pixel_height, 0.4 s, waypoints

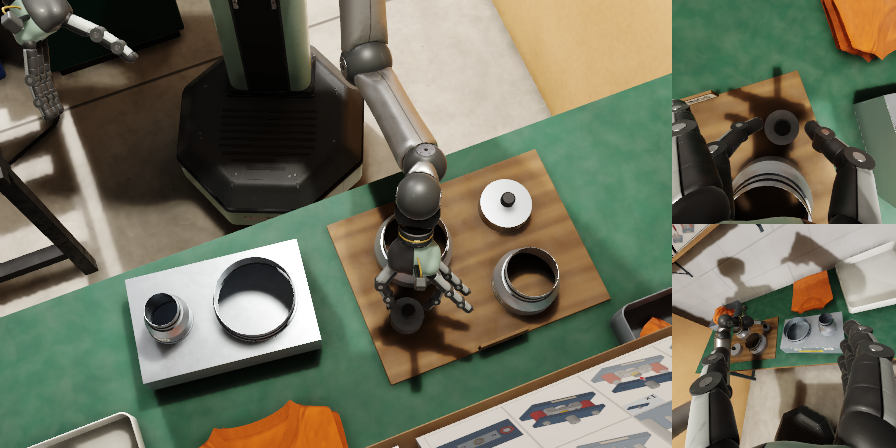R -380 1145 628, 55 50 -67, -83 36 -41, 126, tips 0 -75 145, 23 74 147, 0 74 147, -23 74 147. L 120 1522 383, -2 83 -55, -100 0 3, 48, tips 0 34 145, 23 -101 130, 0 -32 147, -23 -101 130. Base. Camera 1642, -1 94 33, 100 1 0

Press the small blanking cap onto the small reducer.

R087080498 L407309062501500499501t500500500i500498499m500499500r500498499 B500500500
